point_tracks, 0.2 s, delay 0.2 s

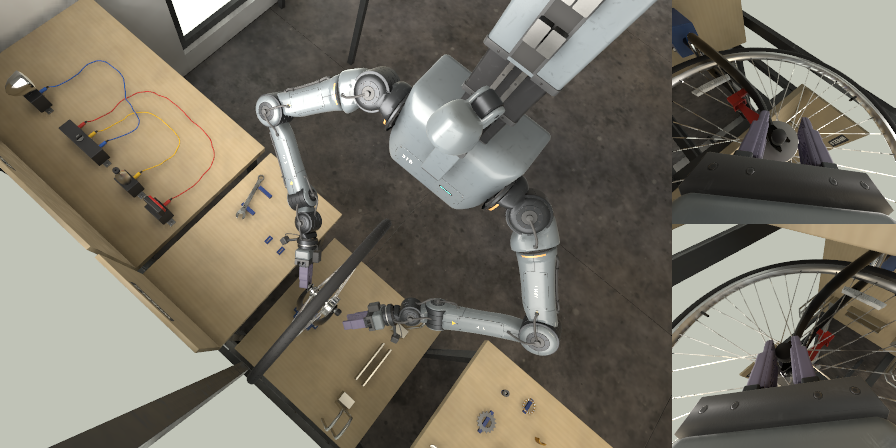R -101 195 1353, -6 98 21, 28 -18 94, 22. L 43 320 1333, -92 23 32, -28 18 -94, 42. Base. Camera 1458, 11 -28 -95
0: (306.2, 246.9, 1.328)
1: (302.4, 283.7, 1.333)
2: (306.8, 279.6, 1.373)
10: (383.2, 315.1, 1.294)
11: (345.7, 324.6, 1.304)
12: (350.5, 316.9, 1.362)
base: (0.000, 0.000, 0.000)

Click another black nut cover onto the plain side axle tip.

0: (306.2, 246.1, 1.329)
1: (303.6, 281.9, 1.344)
2: (305.7, 280.0, 1.362)
10: (383.0, 314.3, 1.295)
11: (345.5, 323.8, 1.304)
12: (350.3, 316.1, 1.363)
